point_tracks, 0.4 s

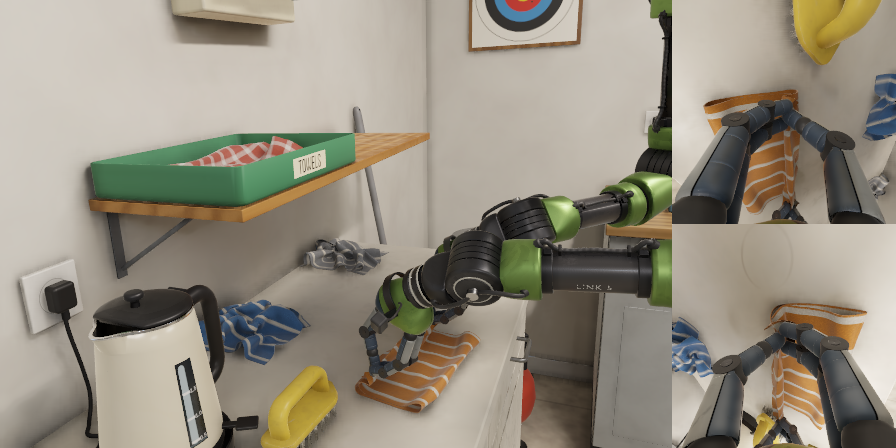R 184 164 999, -29 86 42, 84 44 -31, 0, tips 0 -8 144, 12 3 146, -12 3 146. L 67 216 830, -29 86 41, -71 -48 51, 0, tips 0 7 144, 12 0 144, -12 -1 145. Base. Camera 482, -5 -96 -26
0: (460.5, 258.1, 0.949)
1: (430.3, 310.0, 1.002)
2: (440.1, 315.4, 0.996)
3: (0.000, -0.008, 0.144)
4: (0.012, 0.003, 0.146)
5: (-0.012, 0.003, 0.146)
10: (405.5, 301.2, 0.781)
11: (373.8, 360.6, 0.835)
12: (383.6, 368.6, 0.825)
13: (0.000, 0.007, 0.144)
14: (0.012, 0.000, 0.144)
15: (-0.012, -0.001, 0.145)
base: (0.000, 0.000, 0.000)

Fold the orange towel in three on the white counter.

0: (466.4, 266.9, 0.949)
1: (434.3, 317.4, 1.003)
2: (444.3, 323.1, 0.997)
3: (0.000, 0.020, 0.128)
4: (0.012, -0.018, 0.134)
5: (-0.012, -0.018, 0.134)
10: (411.0, 312.2, 0.779)
11: (376.9, 369.4, 0.835)
12: (386.7, 377.9, 0.825)
13: (0.000, -0.019, 0.128)
14: (0.012, 0.018, 0.134)
15: (-0.012, 0.017, 0.135)
